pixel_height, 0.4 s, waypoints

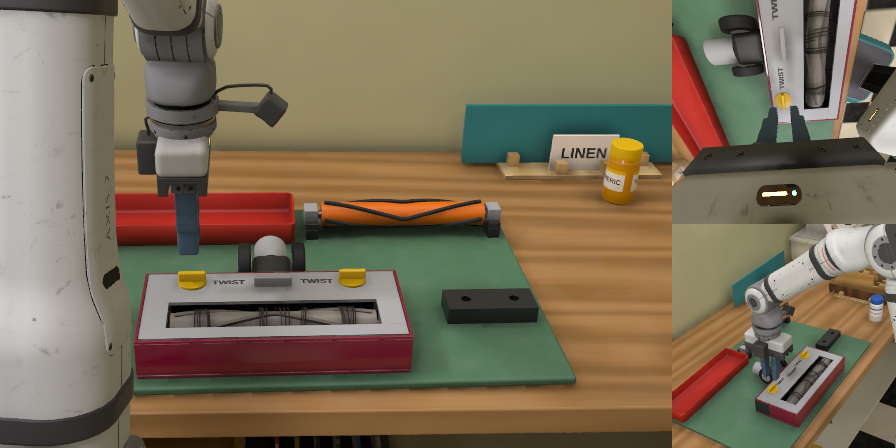R -136 473 856, 0 100 0, 9 0 -100, 18. Base. Camera 587, 2 47 88, 100 -3 0

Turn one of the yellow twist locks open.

R190269073 B500500500
